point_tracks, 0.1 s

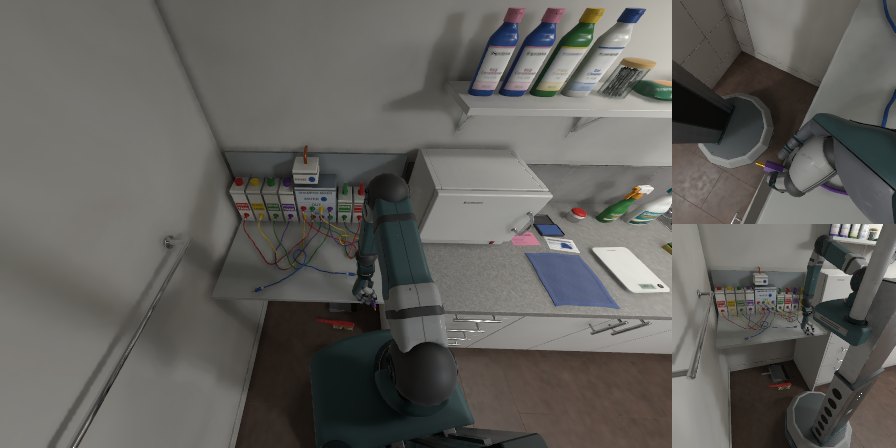R 146 322 933, 60 74 31, -75 40 52, 12, tips 15 27 124, 15 66 125, 7 43 74. Base. Head -10 49. Camera 1790, 0 -65 -76
0: (353.4, 281.3, 0.896)
1: (373.3, 299.4, 0.925)
2: (366.8, 301.1, 0.941)
3: (0.015, 0.027, 0.124)
4: (0.015, 0.066, 0.125)
5: (0.007, 0.043, 0.074)
base: (0.000, 0.000, 0.000)
head: (-0.170, 0.861)

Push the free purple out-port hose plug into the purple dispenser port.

0: (354.9, 282.1, 0.904)
1: (374.5, 300.3, 0.931)
2: (367.9, 301.9, 0.948)
5: (0.007, 0.044, 0.075)
